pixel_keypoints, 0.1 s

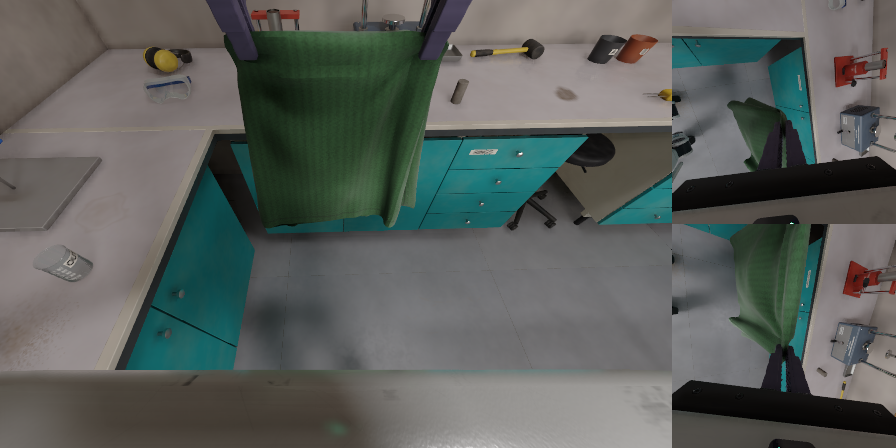R 117 -223 298, 0 12 99, 0 -99 12, 7. L -111 -223 298, 0 12 99, 0 -99 12, 7. Base. Head 0 55. Camera 1345, 0 -58 -82

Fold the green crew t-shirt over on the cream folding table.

R658088503594240503593215501 L352088504411216501410241503 B529499460
